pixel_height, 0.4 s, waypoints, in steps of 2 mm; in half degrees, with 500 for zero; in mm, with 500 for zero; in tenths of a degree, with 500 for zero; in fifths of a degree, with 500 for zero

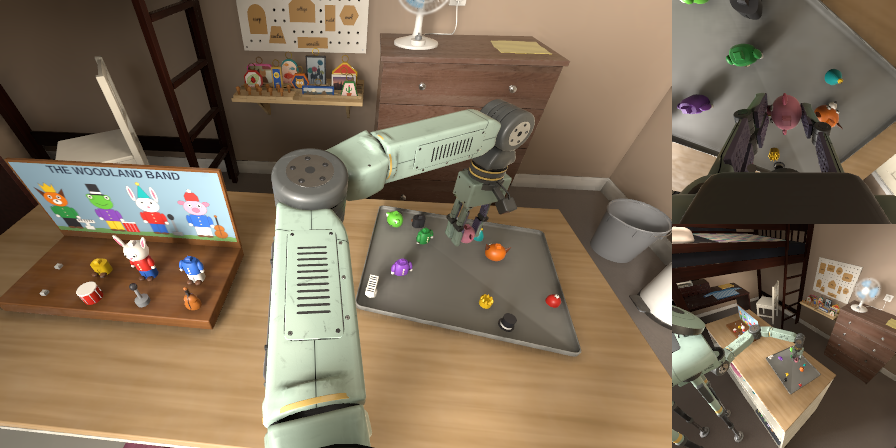R 283 486 517, 0 100 0, 96 0 28, 42. Base. Head 5 42. Camera 1352, 0 67 74, 100 0 0

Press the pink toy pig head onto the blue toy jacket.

R458230436500498500490 B500500500 E504500
